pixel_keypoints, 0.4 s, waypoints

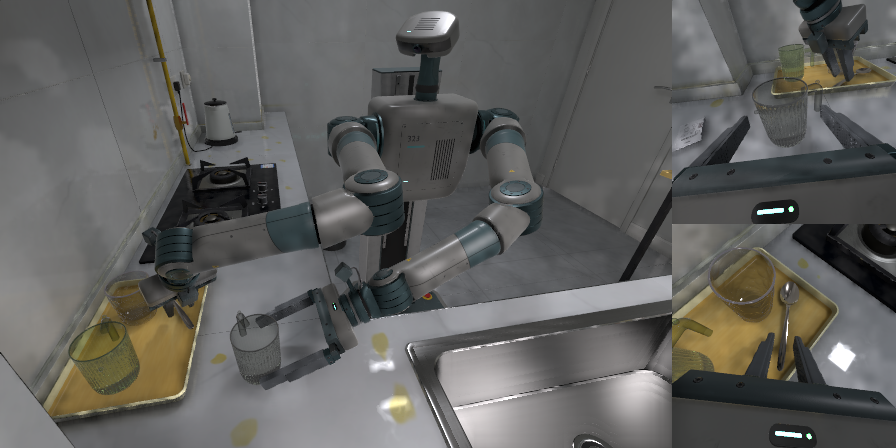R -351 183 747, -36 52 77, 73 -35 58, 34. L -132 234 626, -91 42 -2, -25 -50 83, 128. Camera 1379, 0 -86 -51

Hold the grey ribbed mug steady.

R346601516332639514357621513 L482648499422646498426742498
